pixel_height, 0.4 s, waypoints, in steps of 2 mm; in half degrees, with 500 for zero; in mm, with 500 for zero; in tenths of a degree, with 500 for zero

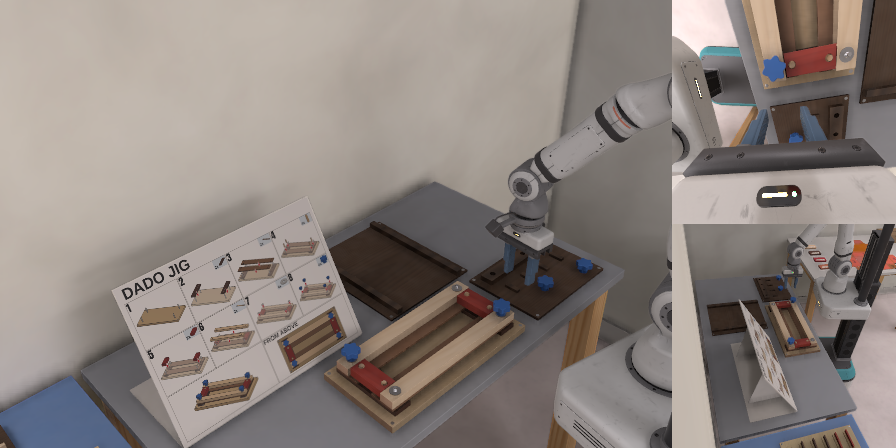R 350 944 1233, -1 100 0, -61 0 80, 46. Base. Camera 1922, -2 55 84, 100 4 0

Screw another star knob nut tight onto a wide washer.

R541255484500443499500 B500500500
